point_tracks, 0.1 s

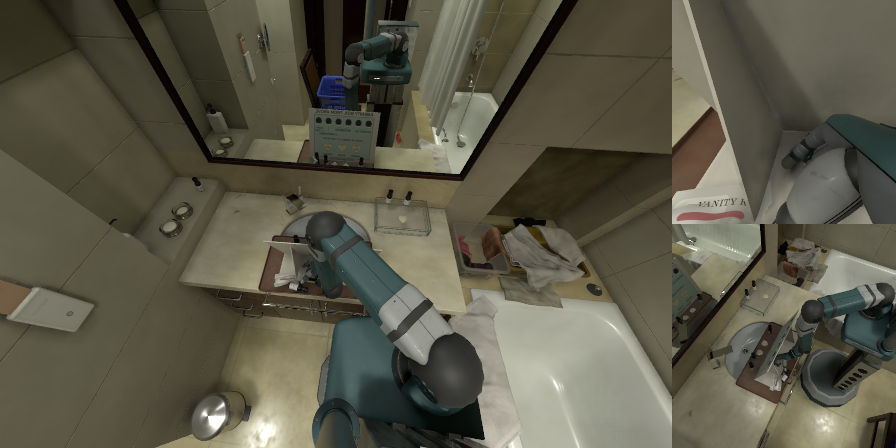R -153 220 1005, -74 36 57, 19 -70 69, 49, tips 13 1 121, 15 86 126, 6 43 75. Base. Head 8 55. Camera 1755, 0 -58 -82
0: (319.6, 265.2, 0.936)
1: (298.7, 278.8, 0.981)
2: (303.2, 265.6, 1.029)
3: (0.013, 0.001, 0.121)
4: (0.015, 0.086, 0.126)
5: (0.006, 0.043, 0.075)
base: (0.000, 0.000, 0.000)
head: (0.140, 0.959)

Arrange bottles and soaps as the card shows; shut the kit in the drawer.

0: (318.5, 267.2, 0.942)
1: (297.6, 282.1, 0.982)
2: (302.7, 267.7, 1.037)
3: (0.008, -0.008, 0.119)
4: (0.010, 0.085, 0.125)
head: (0.140, 0.957)
